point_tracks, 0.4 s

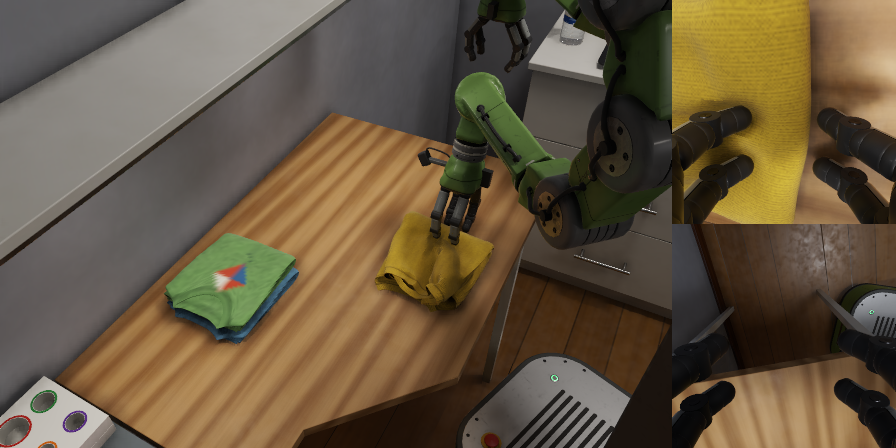R 346 -364 1289, 4 73 68, 77 41 -49, 69, tips 18 -43 146, 18 42 147, -18 42 147, -18 -43 147. L 220 9 1121, -10 87 49, 52 -38 77, 41, tips 19 28 147, 18 -28 147, -18 -28 147, -18 28 147. Base. Camera 802, -4 -73 -68
0: (502.1, 1.8, 1.207)
1: (475.6, 50.7, 1.311)
2: (512.3, 61.9, 1.267)
3: (0.018, -0.043, 0.146)
4: (0.018, 0.042, 0.147)
5: (-0.018, 0.042, 0.147)
6: (-0.018, -0.043, 0.147)
10: (463.9, 169.9, 1.062)
11: (456.8, 221.5, 1.144)
12: (445.1, 233.8, 1.098)
13: (0.019, 0.028, 0.147)
14: (0.018, -0.028, 0.147)
15: (-0.018, -0.028, 0.147)
16: (-0.018, 0.028, 0.147)
base: (0.000, 0.000, 0.000)

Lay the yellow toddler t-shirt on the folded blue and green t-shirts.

0: (502.1, 1.8, 1.207)
1: (475.5, 50.6, 1.311)
2: (512.4, 61.9, 1.267)
4: (0.018, 0.043, 0.147)
5: (-0.018, 0.043, 0.147)
10: (463.6, 173.3, 1.065)
11: (456.6, 224.3, 1.148)
12: (444.8, 237.0, 1.101)
13: (0.019, 0.029, 0.147)
14: (0.018, -0.029, 0.147)
15: (-0.018, -0.029, 0.147)
16: (-0.018, 0.029, 0.147)
